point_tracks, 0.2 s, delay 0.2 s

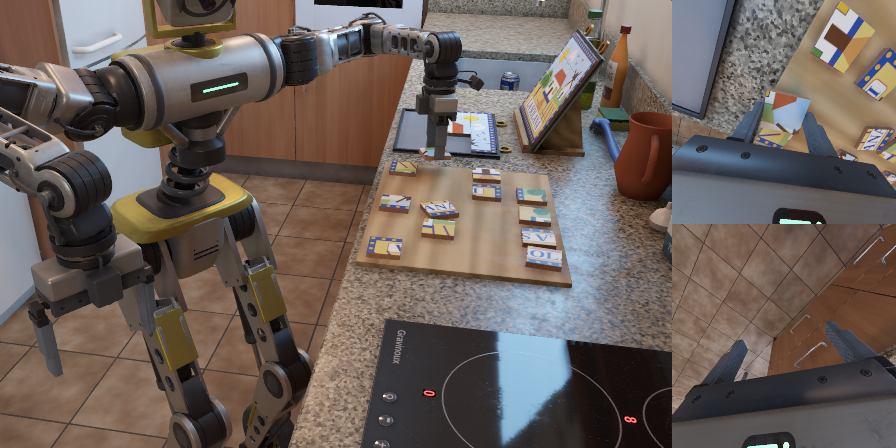R -281 142 816, -1 88 47, 72 -32 62, 110. L 210 -160 1428, -1 91 42, 13 42 -90, 55. Base. Camera 584, 1 -88 -47
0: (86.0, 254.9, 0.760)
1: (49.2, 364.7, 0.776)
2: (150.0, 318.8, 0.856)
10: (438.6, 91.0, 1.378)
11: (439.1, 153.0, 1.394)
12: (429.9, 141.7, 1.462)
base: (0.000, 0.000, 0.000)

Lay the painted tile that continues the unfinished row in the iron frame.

0: (86.1, 255.7, 0.760)
1: (49.1, 365.3, 0.776)
2: (149.9, 319.5, 0.857)
10: (448.3, 80.6, 1.458)
11: (458.5, 137.3, 1.485)
12: (434.2, 131.0, 1.532)
